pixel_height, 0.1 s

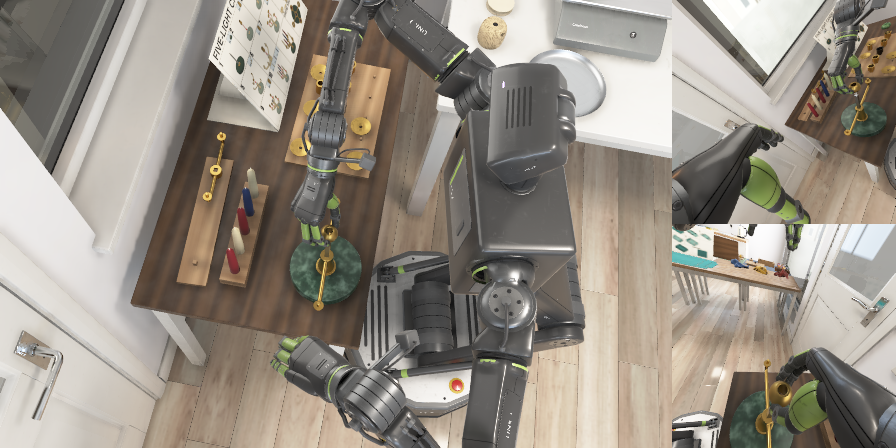R 43 1217 523, 29 93 -22, -57 -2 -82, 29, tips 15 24 124, 24 68 125, 6 69 125, -10 42 56, -22 42 51. L 23 1049 209, 0 100 0, 76 0 -65, 96, tips 15 12 123, 21 -106 124, 4 -106 125, -13 -107 122, -28 -104 102. Base. Camera 1448, 4 91 41, 100 -5 0

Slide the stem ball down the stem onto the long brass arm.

R327234219500500500485t502521494i499490497m500489496r500500500l500500500 L318368399 B500500500
